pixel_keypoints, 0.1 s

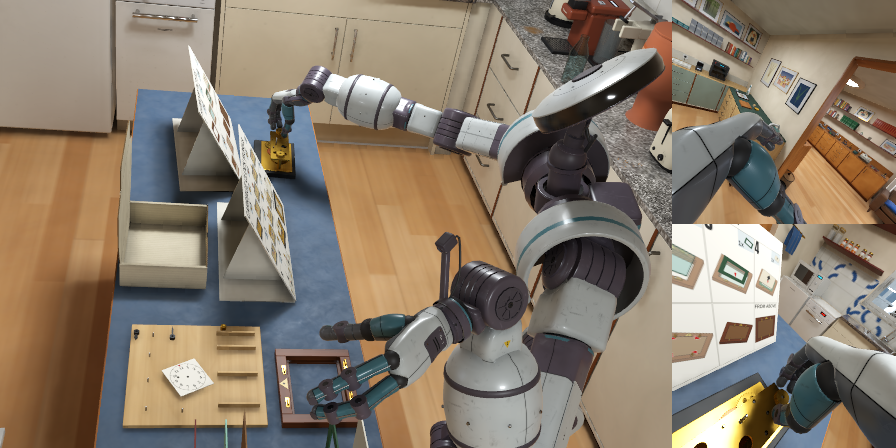R -175 -304 2624, -18 77 61, -53 -60 60, 29, tips 22 34 153, 33 83 155, 9 83 154. L -12 186 1095, -95 22 20, 7 -48 87, 119, tips 21 14 152, 30 -130 154, 6 -130 154. Base. Camera 1396, 15 -80 -58

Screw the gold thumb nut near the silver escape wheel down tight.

R450307501450363500439349500t500499500i500500500m500500500 L578681500494661500485760500 B500500500
